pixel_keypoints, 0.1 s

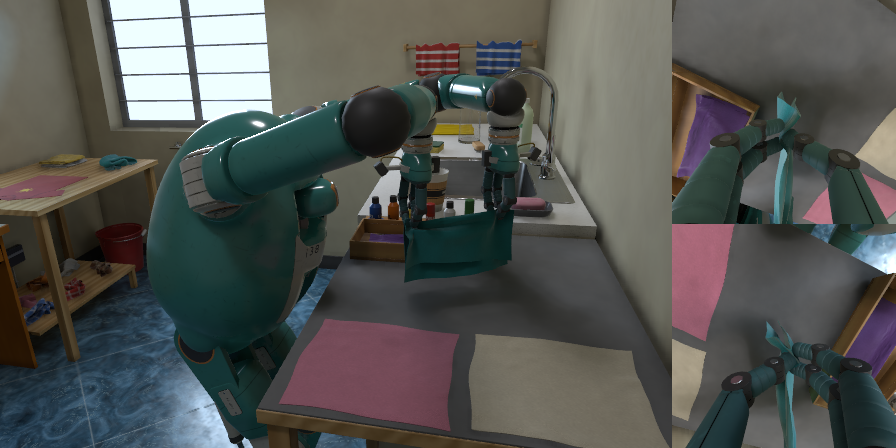R 159 -4 1067, 3 94 35, -19 -34 92, 0, tips 0 4 143, 12 17 144, -12 12 147. L 340 -26 1100, 5 93 35, 19 34 -92, 0, tips 0 6 143, 12 -8 145, -12 -7 145. Base. Camera 524, -4 -94 -35

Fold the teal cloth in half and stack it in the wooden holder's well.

R570407517570494516568489516t500514491i500494498m500482493 L658396502657482501653478502t500485492i500513495m500511495 B500500500
